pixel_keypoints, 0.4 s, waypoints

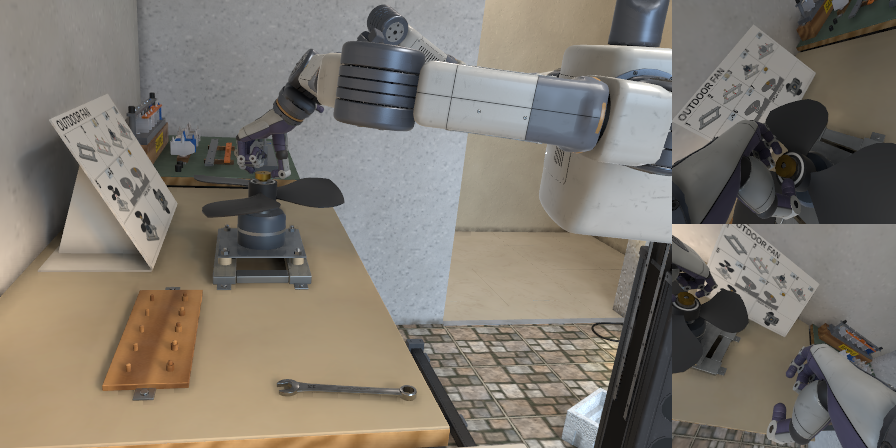R -8 -242 1270, -6 95 30, -99 -9 7, 24, tips 17 20 106, 16 73 108, 6 44 74, -10 40 66, -22 39 60. L -138 -86 1071, -8 95 31, 91 20 -37, 22, tips 16 -21 107, 17 -73 108, 7 -44 74, -10 -41 66, -21 -40 59. Base. Camera 414, 6 -95 -31

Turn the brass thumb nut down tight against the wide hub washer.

R499253500t500500500i500500500m500500500r500500499l500500500 L428341502433439503417434501t500500500i500500500m500500500r500500500l501500499
